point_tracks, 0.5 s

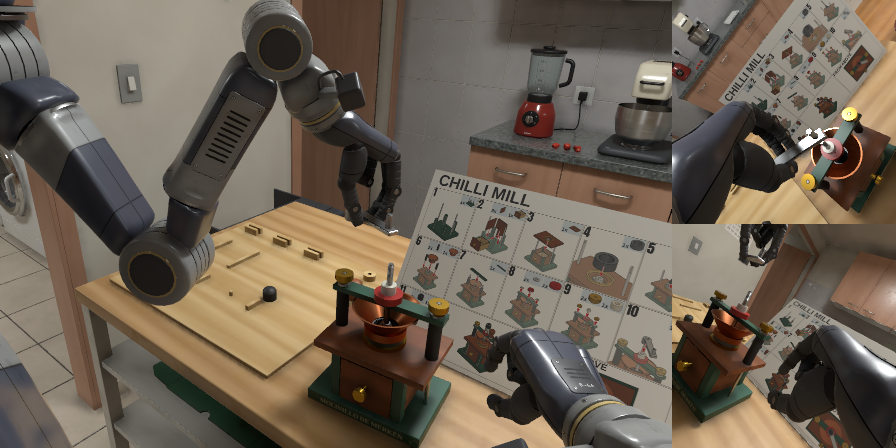R 173 172 533, -20 44 88, 3 -89 46, 12, tips 15 28 125, 15 65 126, 6 44 74, -10 40 66, -22 40 59. L 38 -12 619, -4 91 41, -86 18 -48, 11, tips 15 -36 124, 23 -62 125, 6 -61 125, -10 -43 56, -22 -42 51. Base. Camera 1392, 3 -92 -40
0: (560.5, 359.5, 0.428)
1: (495.4, 396.3, 0.526)
2: (492.1, 366.1, 0.540)
3: (0.015, 0.028, 0.125)
4: (0.015, 0.065, 0.126)
5: (0.006, 0.044, 0.074)
6: (-0.010, 0.040, 0.066)
7: (-0.022, 0.040, 0.059)
10: (370.9, 118.4, 0.570)
11: (354.4, 215.3, 0.611)
12: (374.6, 211.2, 0.626)
13: (0.015, -0.036, 0.124)
14: (0.023, -0.062, 0.125)
15: (0.006, -0.061, 0.125)
16: (-0.010, -0.043, 0.056)
17: (-0.022, -0.042, 0.051)
base: (0.000, 0.000, 0.000)

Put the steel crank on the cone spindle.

0: (560.4, 359.5, 0.428)
1: (495.4, 396.3, 0.526)
2: (492.1, 366.1, 0.540)
3: (0.015, 0.027, 0.124)
4: (0.015, 0.066, 0.125)
6: (-0.010, 0.040, 0.067)
7: (-0.021, 0.040, 0.058)
10: (414.3, 134.5, 0.532)
11: (397.4, 235.6, 0.577)
12: (411.8, 233.0, 0.584)
13: (0.018, -0.055, 0.116)
14: (0.022, -0.053, 0.122)
15: (0.005, -0.050, 0.121)
16: (-0.011, -0.042, 0.057)
17: (-0.021, -0.042, 0.050)
